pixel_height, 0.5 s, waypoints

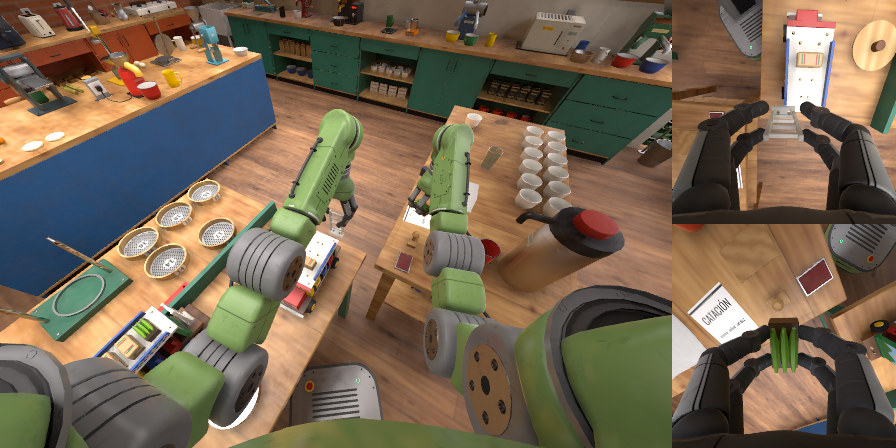R 300 585 517, 0 100 0, -86 0 -51, 25, tips 19 -20 145, 18 21 145, -18 21 145, -18 -20 146. L -6 516 412, -7 99 -12, -90 -1 44, 34, tips 18 25 147, 18 -25 146, -18 -29 147, -18 29 147. Base. Camera 846, 0 80 60, 100 0 0

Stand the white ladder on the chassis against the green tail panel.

R421205260500500500485t500527486i499459477m499460478r499540477 L324219234517502493501t500500500i500499500m500540483r500461483 B500500500
